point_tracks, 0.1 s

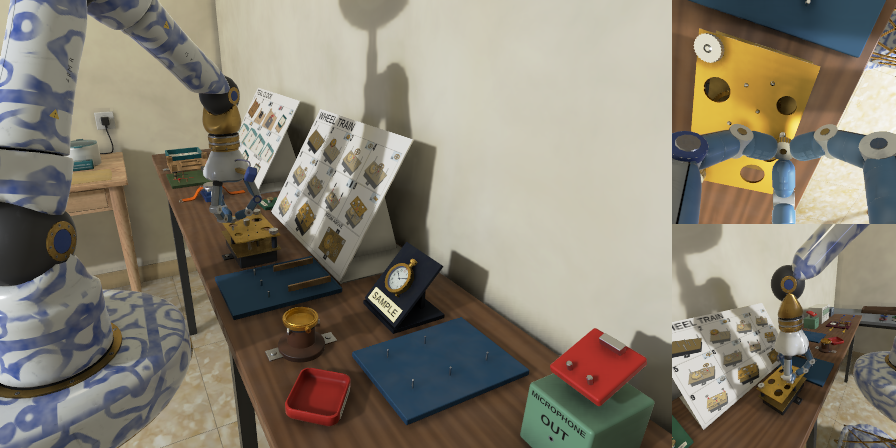R -217 -10 949, 1 93 37, -98 9 -20, 13, tips 0 -15 133, 12 7 132, -13 7 133. Base. Camera 1303, -1 -92 -38
0: (225.3, 162.1, 0.904)
1: (238.8, 217.6, 0.952)
2: (222.9, 219.0, 0.945)
3: (0.000, -0.015, 0.133)
4: (0.012, 0.007, 0.132)
5: (-0.013, 0.007, 0.133)
base: (0.000, 0.000, 0.000)

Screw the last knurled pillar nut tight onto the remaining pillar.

0: (225.5, 163.4, 0.907)
1: (235.9, 218.9, 0.954)
2: (226.1, 219.7, 0.950)
3: (0.000, -0.010, 0.130)
4: (0.008, 0.003, 0.129)
5: (-0.007, 0.004, 0.130)
